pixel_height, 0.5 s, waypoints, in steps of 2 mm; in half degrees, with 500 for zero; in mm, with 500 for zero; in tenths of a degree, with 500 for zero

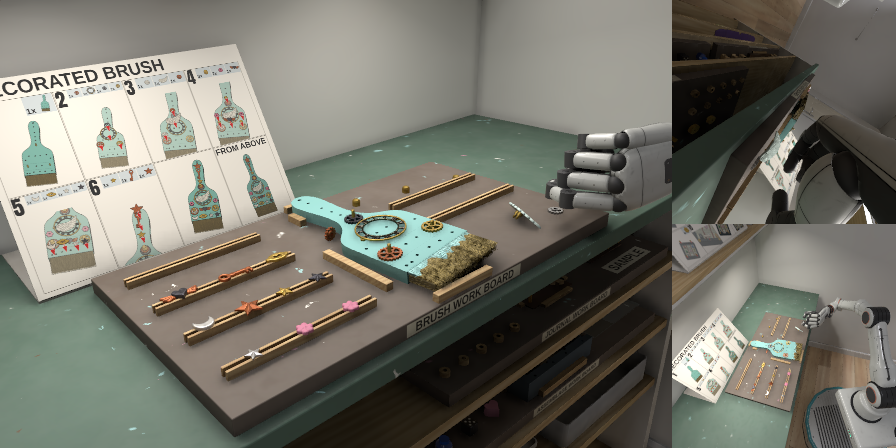R 314 328 870, -71 15 69, -68 9 -72, 14, tips 25 41 155, 24 92 156, 9 62 105, -14 57 94, -30 56 84. Base. Camera 1205, -2 41 91, 100 4 0

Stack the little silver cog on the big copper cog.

R554167445541472453501t500501500i500500500m500500500r500500500l500500500
